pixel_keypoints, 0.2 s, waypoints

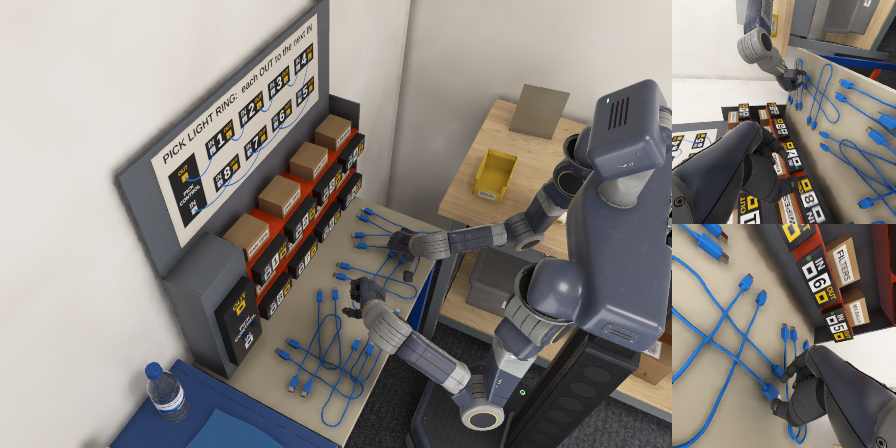R 202 96 1568, 21 38 90, -81 -45 38, 13, tips 15 27 124, 15 68 125, 6 44 74, -10 40 66, -21 39 59. L 37 191 1247, -64 21 74, -46 67 -58, 16, tips 15 -25 124, 15 -68 125, 6 -44 74, -10 -40 66, -21 -39 60. Base. Camera 1280, 1 -65 -76

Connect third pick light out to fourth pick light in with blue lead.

R561529506569551507561546504t500504499i500497499m500500499r500500499l500500500 L549609500512623502516610498t500500500i500500500m500500500r500500500l501500499 B500500500
